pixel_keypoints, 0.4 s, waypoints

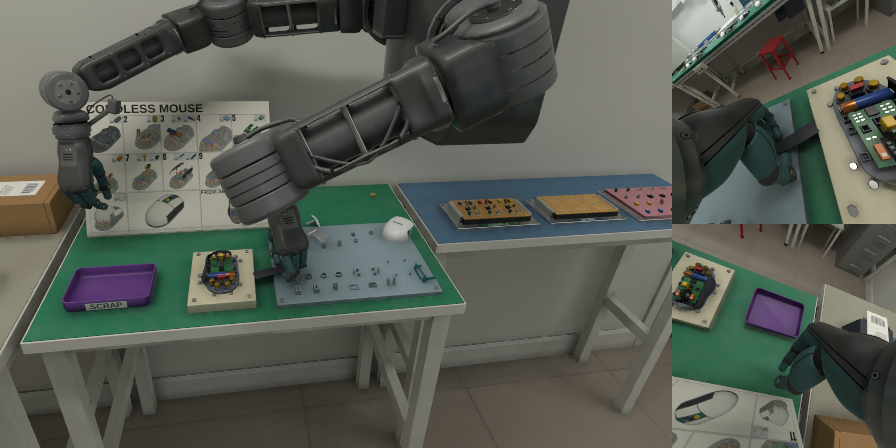R -474 -50 986, 8 54 84, -8 84 -53, 2, tips 15 34 125, 16 59 126, 6 43 74, -10 40 66. L -110 100 987, -10 82 57, -46 -54 70, 15, tips 17 -26 107, 17 -68 107, 6 -43 74, -10 -41 66. Base. Camera 587, 5 -86 -50

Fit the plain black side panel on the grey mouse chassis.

R238406500271454502266471498t500500500i500500500m500500501r500500500 L448500500444565497448577503t501495500i501505500m500500500r500500500
